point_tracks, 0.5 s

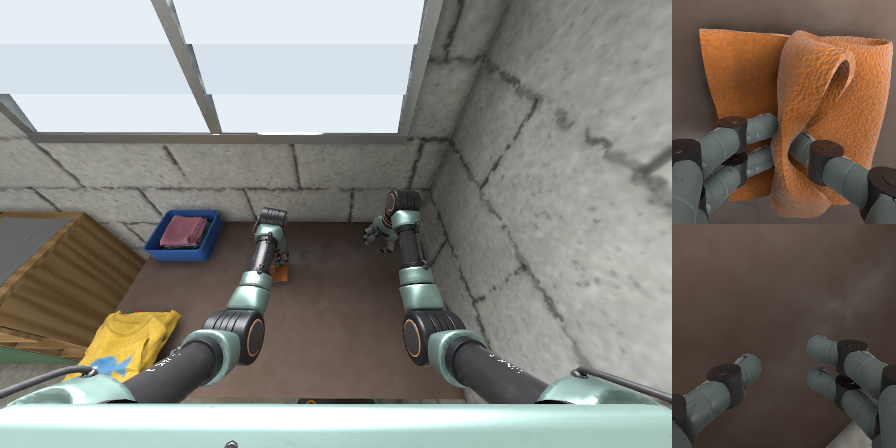R 138 74 786, -17 55 82, -69 -66 30, 29, tips 0 -24 146, 12 23 147, -12 23 147. L -230 139 828, -20 64 74, -97 -6 -22, 6, tips 0 11 143, 12 -12 145, -12 -12 145. Base. Head 0 50. Camera 768, 0 -64 -77
0: (386.6, 225.5, 0.688)
1: (379.5, 248.9, 0.778)
2: (369.1, 239.2, 0.793)
3: (0.000, -0.024, 0.146)
4: (0.012, 0.023, 0.147)
5: (-0.012, 0.023, 0.147)
10: (272.8, 241.8, 0.740)
11: (269.2, 260.5, 0.826)
12: (276.4, 260.7, 0.831)
13: (0.000, 0.011, 0.143)
14: (0.012, -0.012, 0.145)
15: (-0.012, -0.012, 0.145)
base: (0.000, 0.000, 0.000)
head: (0.001, 0.874)

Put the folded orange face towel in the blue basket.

0: (386.6, 225.5, 0.688)
1: (379.6, 248.9, 0.778)
2: (369.0, 239.2, 0.793)
5: (-0.012, 0.023, 0.146)
10: (272.2, 241.8, 0.740)
11: (265.6, 260.5, 0.823)
12: (278.9, 260.7, 0.834)
13: (0.000, 0.023, 0.145)
14: (0.012, -0.022, 0.147)
15: (-0.012, -0.022, 0.147)
head: (0.001, 0.872)
